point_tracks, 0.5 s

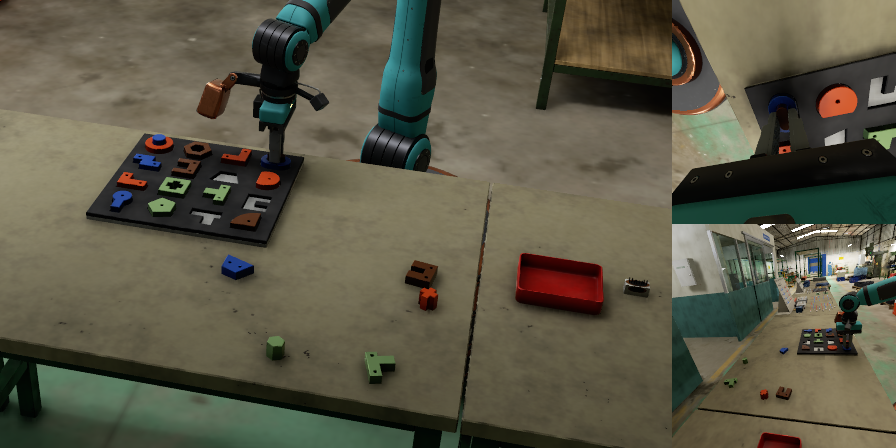R -115 -136 2018, -7 83 55, -19 53 -83, 14. Camera 1040, 6 -83 -55
0: (277.7, 96.2, 1.952)
1: (277.5, 148.1, 2.032)
2: (273.4, 156.5, 2.004)

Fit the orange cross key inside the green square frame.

0: (277.5, 94.9, 1.950)
1: (278.2, 145.1, 2.037)
2: (272.3, 157.2, 1.996)
